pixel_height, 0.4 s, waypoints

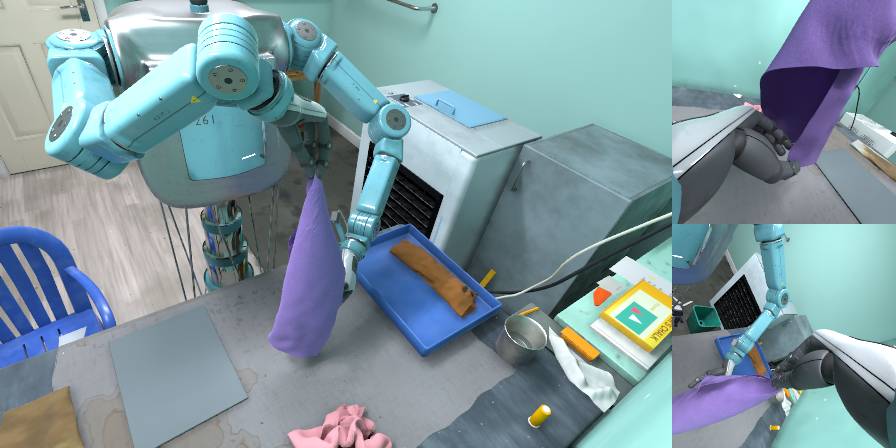R -8 322 522, 25 96 -8, 59 -9 80, 0, tips 15 44 125, 23 49 125, 6 49 126. L 9 681 556, -80 47 -39, -43 0 90, 19, tips 16 -30 124, 21 -63 125, 4 -64 125. Base. Camera 814, 6 64 77, 100 -9 0

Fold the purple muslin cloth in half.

R312168493500500500501t503527489i496483492m498490494 L311297134500500500489t501490497i500507498m500504499
